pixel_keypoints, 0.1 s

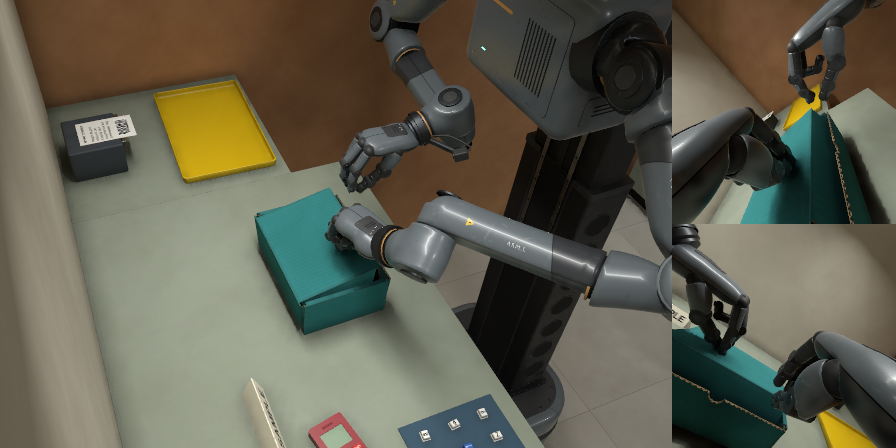R 39 -73 1266, -50 75 43, -79 -20 -58, 5, tips 17 36 123, 25 58 125, 6 58 125, -13 41 66. L 18 33 1194, -33 41 85, 57 81 -17, 0, tips 16 -48 121, 24 -53 125, 6 -50 124, -13 -42 60. Base. Camera 979, 5 -71 -70

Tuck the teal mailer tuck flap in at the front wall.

R533334500513416511497412507t500495500i500504500m500505500r500500500 L540486508517536508511522508t504481490i499517492m500511493r500500501 B500500500
